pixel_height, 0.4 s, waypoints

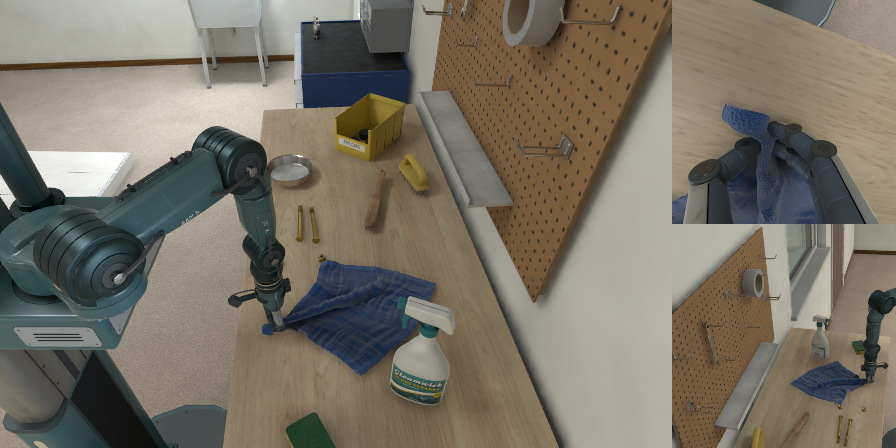R -148 837 611, -1 100 0, -41 -1 91, 0, tips 0 -21 120, 10 -8 120, -10 -7 120. Camera 851, -1 67 75, 100 1 0

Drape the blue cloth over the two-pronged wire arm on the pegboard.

R274322012500500501500t500520492i500488492m500488493
